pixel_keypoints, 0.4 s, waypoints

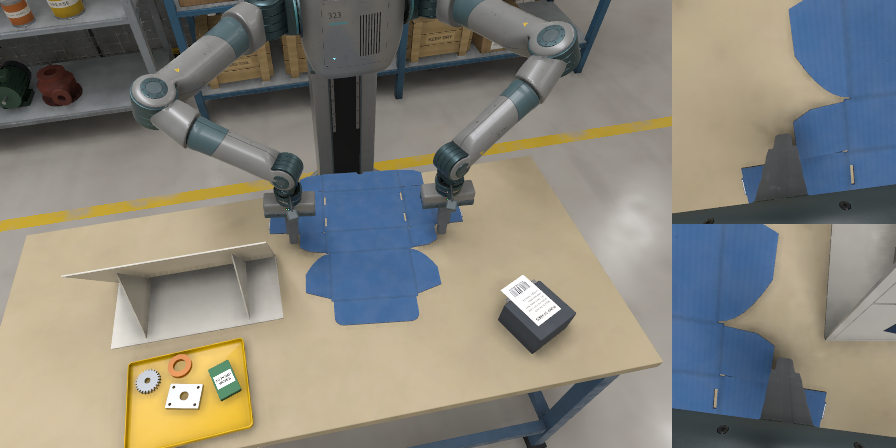R -117 39 1318, 0 63 78, -100 4 -3, 0. L 293 13 1320, 7 62 78, -100 9 2, 0. Base. Camera 1068, -4 -63 -78

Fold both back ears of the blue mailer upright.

R455480504462521504454522504 L607465505600508504606507504 B500500500
